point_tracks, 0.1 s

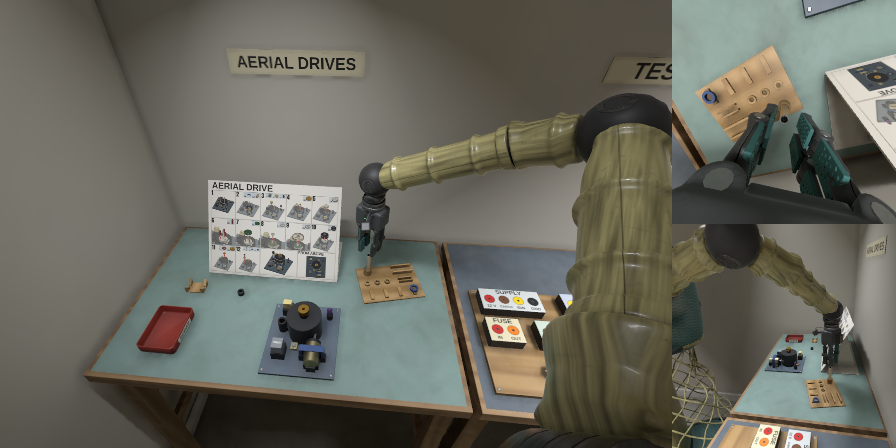R 103 65 996, 0 78 63, -80 -37 46, 28. Base. Head -28 39. Camera 1633, 0 -77 -64
0: (371.7, 212.8, 0.921)
1: (375.9, 247.7, 0.985)
2: (362.3, 241.2, 1.008)
base: (0.000, 0.000, 0.000)
head: (-0.480, 0.687)

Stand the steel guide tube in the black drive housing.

0: (371.3, 215.3, 0.926)
1: (375.6, 249.8, 0.990)
2: (362.0, 243.4, 1.013)
